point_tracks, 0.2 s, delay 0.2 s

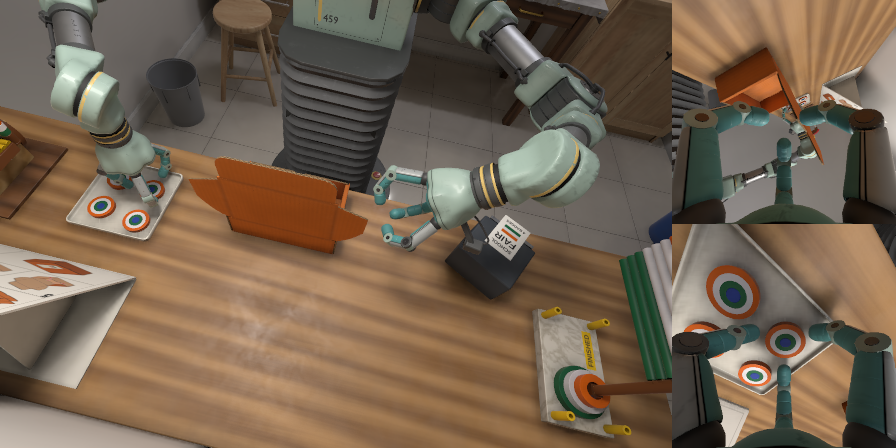R -397 -79 698, -11 48 87, 99 7 8, 60, tips 0 -38 140, 33 19 140, -33 19 140. L 79 -14 543, -78 22 58, -12 86 -49, 38, tips 0 27 132, 23 -13 133, -24 -13 133. Base. Camera 633, 11 -48 -87
0: (121.6, 146.8, 0.593)
1: (127.5, 183.9, 0.694)
2: (167.1, 187.0, 0.701)
3: (0.000, -0.038, 0.140)
4: (0.033, 0.019, 0.140)
5: (-0.033, 0.019, 0.140)
10: (455.3, 194.6, 0.474)
11: (381.9, 229.8, 0.529)
12: (383.5, 200.0, 0.557)
13: (0.000, 0.027, 0.132)
14: (0.023, -0.013, 0.133)
15: (-0.024, -0.013, 0.133)
base: (0.000, 0.000, 0.000)

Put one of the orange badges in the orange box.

0: (126.2, 153.1, 0.609)
1: (131.1, 188.7, 0.709)
2: (170.3, 191.4, 0.717)
3: (0.000, -0.039, 0.141)
10: (455.6, 193.9, 0.474)
11: (382.1, 229.3, 0.529)
12: (383.7, 199.5, 0.557)
13: (0.000, 0.028, 0.133)
15: (-0.024, -0.013, 0.132)
